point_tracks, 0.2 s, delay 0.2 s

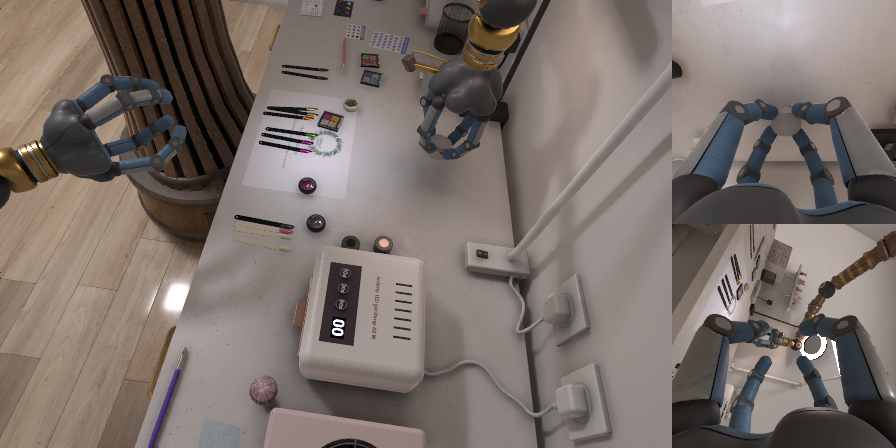R -289 -187 711, 79 -48 38, 31 -21 -93, 64, tips 0 -42 179, 42 0 179, 0 42 179, -42 0 179. L 209 -165 853, -16 60 79, -53 -73 44, 37, tips 0 29 179, 25 -1 179, 1 -27 181, -32 0 179. Camera 1442, 7 -54 -84
0: (88.7, 140.0, 0.666)
1: (163.0, 121.4, 0.751)
2: (159.7, 98.3, 0.672)
3: (0.000, -0.042, 0.179)
4: (0.042, 0.000, 0.179)
5: (0.000, 0.042, 0.179)
6: (-0.042, 0.000, 0.179)
10: (463.5, 90.0, 0.758)
11: (431.0, 131.6, 0.865)
12: (449.1, 149.8, 0.840)
13: (0.000, 0.029, 0.179)
14: (0.025, -0.001, 0.179)
15: (0.001, -0.027, 0.181)
16: (-0.032, 0.000, 0.179)

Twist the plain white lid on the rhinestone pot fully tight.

0: (88.9, 140.1, 0.667)
1: (163.1, 121.5, 0.751)
2: (159.8, 98.4, 0.672)
10: (473.0, 111.0, 0.771)
11: (446.8, 149.5, 0.880)
12: (459.9, 163.3, 0.861)
13: (0.002, 0.013, 0.171)
14: (0.002, -0.002, 0.166)
15: (0.005, 0.002, 0.165)
16: (-0.020, 0.001, 0.174)
